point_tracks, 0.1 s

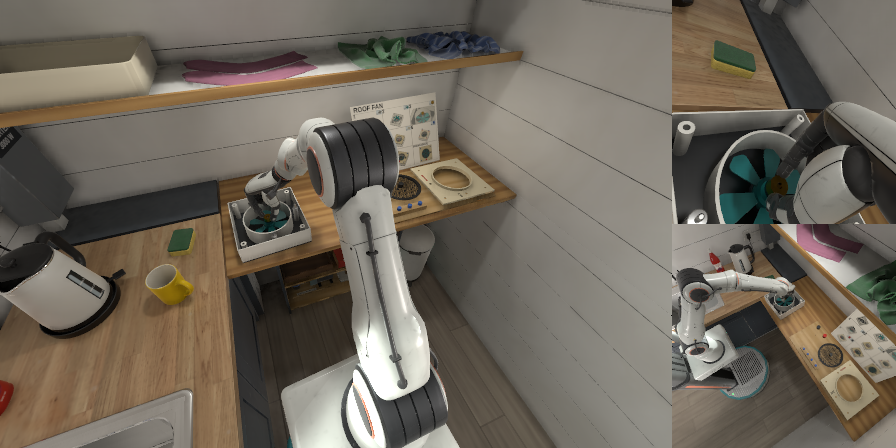R -241 -31 928, 0 69 72, -91 -30 28, 9, tips 20 46 176, 22 89 178, 10 63 99, -14 58 89, -31 58 80. Camera 725, 0 -69 -73
0: (259.2, 187.2, 0.841)
1: (269.7, 215.4, 0.924)
2: (262.7, 213.0, 0.932)
3: (0.020, 0.046, 0.176)
4: (0.022, 0.089, 0.178)
5: (0.010, 0.063, 0.099)
6: (-0.014, 0.058, 0.089)
7: (-0.031, 0.058, 0.080)

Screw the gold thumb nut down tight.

0: (259.2, 187.2, 0.841)
1: (270.4, 215.6, 0.923)
2: (262.1, 212.7, 0.933)
3: (0.019, 0.043, 0.176)
4: (0.024, 0.093, 0.178)
7: (-0.030, 0.058, 0.079)
